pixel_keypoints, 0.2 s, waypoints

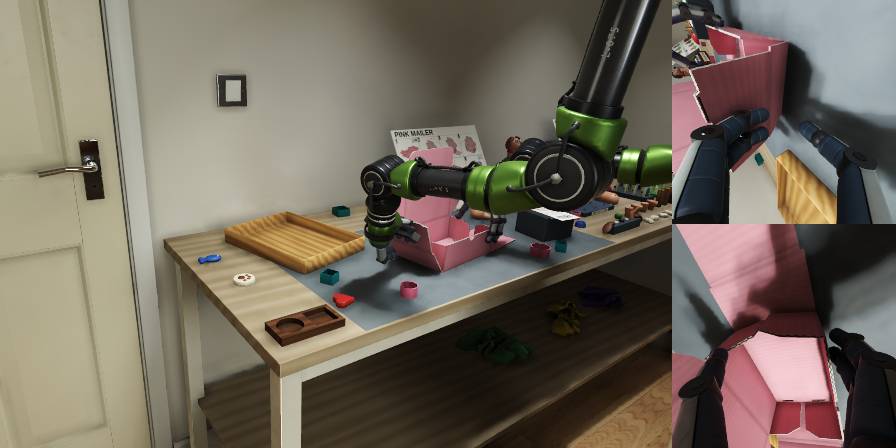R 382 5 1291, -22 89 41, 46 46 -76, 113, tips 0 -73 147, 12 58 149, -12 57 150. L 145 50 1122, 37 37 85, -49 86 -16, 33, tips 0 25 146, 12 -25 147, -12 -24 146. Base. Camera 1277, 3 -95 -32

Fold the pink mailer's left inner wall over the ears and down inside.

R654444503625491497656519504t500507503i500500500m500497500 L575484525575523528584499528t500500500i500500500m500500500 B500500500
